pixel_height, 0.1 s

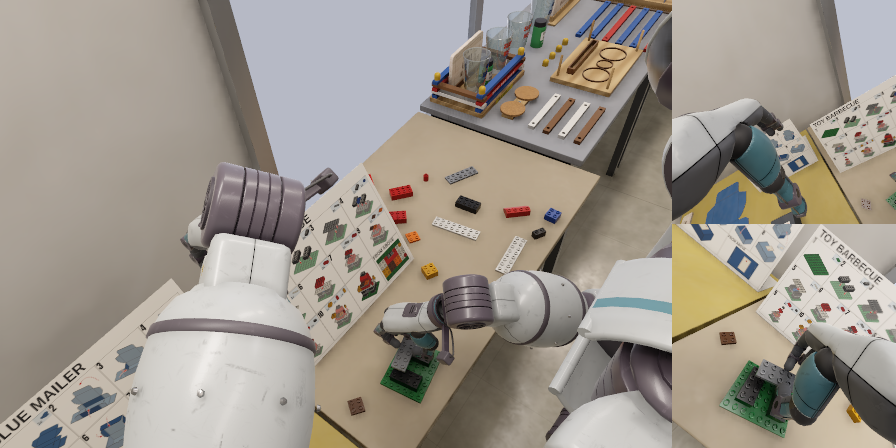R 30 986 518, 1 100 -1, -87 2 50, 14, tips 24 34 134, 26 80 135, 9 56 80. L -195 547 409, -1 100 0, 77 0 -64, 119, tips 22 14 152, 30 -130 154, 6 -130 154. Base. Camera 1052, -9 74 67, 99 12 0

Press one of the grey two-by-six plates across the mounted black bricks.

R404354046500503500486t500503498i500496498m500500501 L245277506500500500500 B500500500
